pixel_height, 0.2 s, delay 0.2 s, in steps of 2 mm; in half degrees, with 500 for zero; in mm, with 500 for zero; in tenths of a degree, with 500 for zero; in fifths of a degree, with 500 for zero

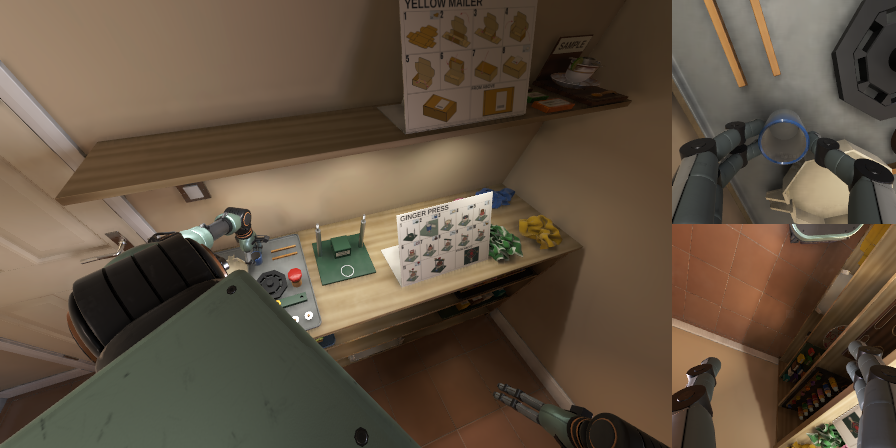R 447 669 18, 17 97 19, -75 0 66, 126, tips 0 -75 146, 12 74 147, -12 74 147. L -337 800 539, 0 100 0, -4 0 -100, 39, tips 0 29 145, 12 -27 147, -12 -26 146. Base. Head 41 48. Camera 1705, 0 74 67, 100 0 0

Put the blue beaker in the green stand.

R536418518 L255255453500500500486t500484495i500513497m500512497 B500500500 E499500
